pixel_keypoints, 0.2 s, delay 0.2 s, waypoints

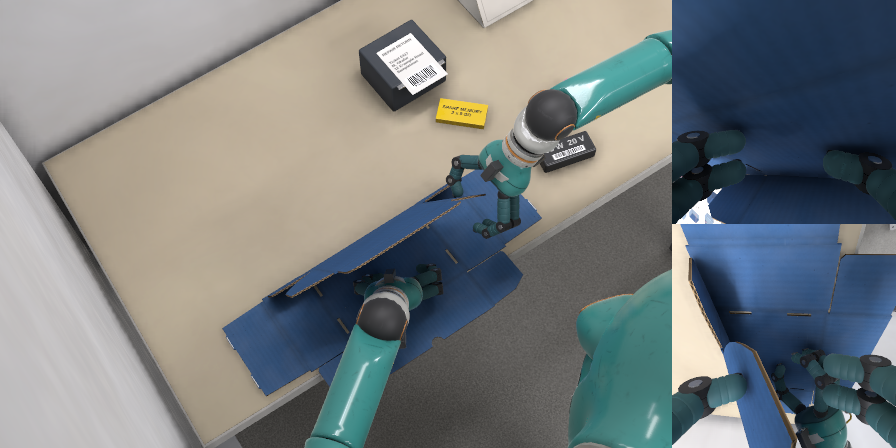R 210 -21 1584, -41 58 71, 55 78 -31, 51, tips 0 -34 131, 12 34 133, -12 34 133. L 110 86 1656, 19 -24 95, -97 8 21, 51, tips 0 35 131, 12 -34 133, -12 -34 133. Base. Camera 2315, -9 -47 -88

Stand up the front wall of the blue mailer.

R640346510594403509615448505t500501500i500500500m500500500 L556610502543582503587577502t500503502i500500500m500500500 B500501500
